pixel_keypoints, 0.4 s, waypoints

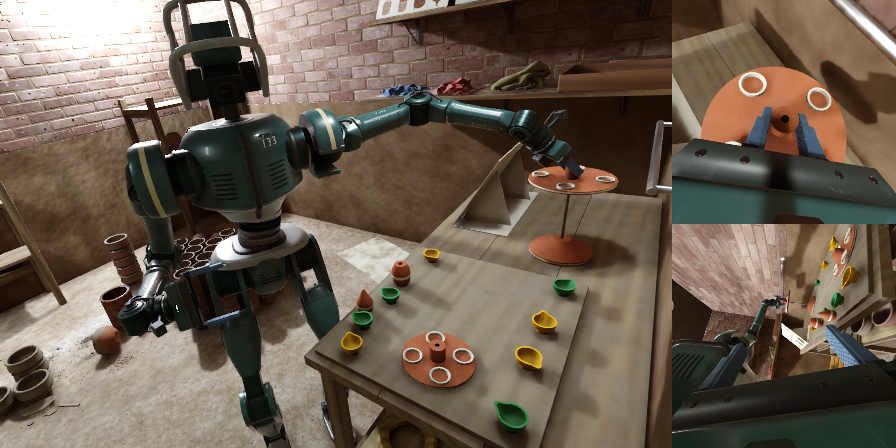R -254 155 856, 95 -29 7, 28 95 11, 110. L 655 -152 1027, 81 50 33, 11 41 -90, 34. Base. Camera 655, -13 -89 -43

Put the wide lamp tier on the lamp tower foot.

R339622500381559500399637500 L706383502738422508728416496
